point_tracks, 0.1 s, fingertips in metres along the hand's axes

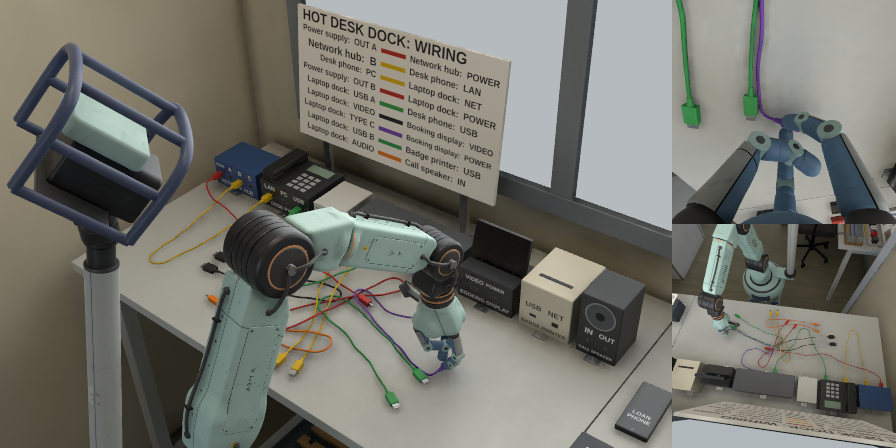R 196 249 1603, 12 80 59, 98 -17 3, 17, tips 0 29 102, 7 2 144, -11 9 147. Base. Camera 1179, -7 -81 -58
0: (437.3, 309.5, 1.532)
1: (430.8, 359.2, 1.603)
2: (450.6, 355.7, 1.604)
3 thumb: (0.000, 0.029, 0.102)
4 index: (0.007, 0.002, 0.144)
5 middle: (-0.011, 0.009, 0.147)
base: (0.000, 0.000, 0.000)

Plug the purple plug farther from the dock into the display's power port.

0: (432.1, 311.0, 1.530)
1: (429.8, 360.2, 1.600)
2: (441.3, 357.1, 1.602)
3 thumb: (0.000, 0.028, 0.102)
4 index: (0.000, 0.003, 0.141)
5 middle: (-0.004, 0.006, 0.144)
